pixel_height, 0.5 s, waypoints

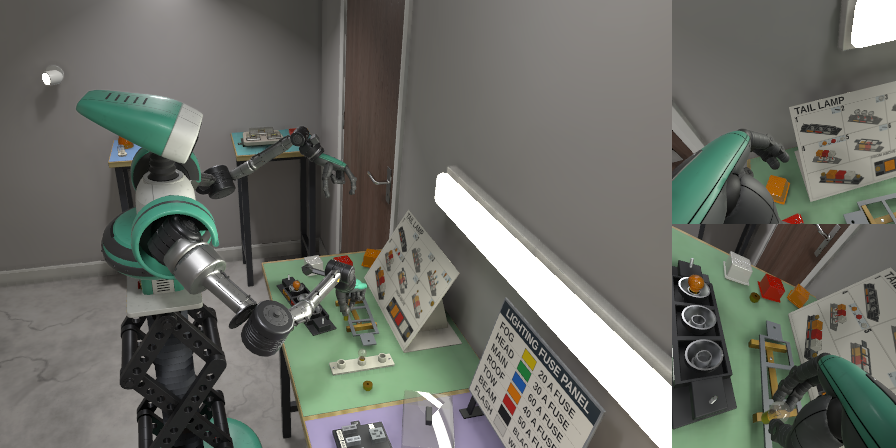R 47 1034 1430, 1 100 0, 34 0 94, 15, tips 15 33 123, 23 64 125, 5 63 124, -10 42 57, -22 41 51. L 26 807 1761, 15 89 -43, -94 0 -33, 69, tips 15 -5 124, 24 -89 126, 6 -89 126, -10 -40 66, -21 -39 60. Base. Camera 1124, 1 46 89, 100 -2 0

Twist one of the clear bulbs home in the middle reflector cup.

R318291091500457501485t502522491i499488496m500489495r500500500l500500500 L339191317500500500499t500500500i500499500m500500500r500500499l500500500 B500500500
